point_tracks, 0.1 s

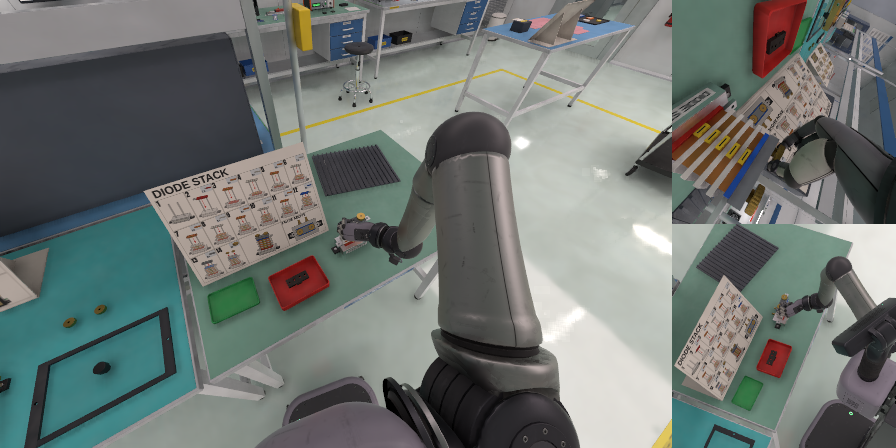R 32 -3 698, -22 -44 87, -97 17 -16, 7, tips 11 27 103, 13 55 104, 6 37 53, -9 36 47. Base. Head -18 52. Camera 673, 0 -61 -79
0: (358.6, 242.8, 0.593)
1: (350.4, 221.1, 0.700)
2: (341.5, 222.7, 0.696)
3: (0.011, 0.027, 0.103)
4: (0.013, 0.055, 0.104)
5: (0.006, 0.037, 0.053)
6: (-0.009, 0.036, 0.047)
base: (0.000, 0.000, 0.000)
head: (-0.315, 0.908)

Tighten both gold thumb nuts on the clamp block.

0: (353.5, 244.6, 0.589)
1: (348.9, 222.4, 0.696)
2: (342.1, 223.1, 0.694)
3: (0.020, 0.068, 0.073)
4: (0.025, 0.010, 0.070)
5: (0.006, 0.038, 0.053)
6: (-0.009, 0.035, 0.048)
head: (-0.314, 0.905)
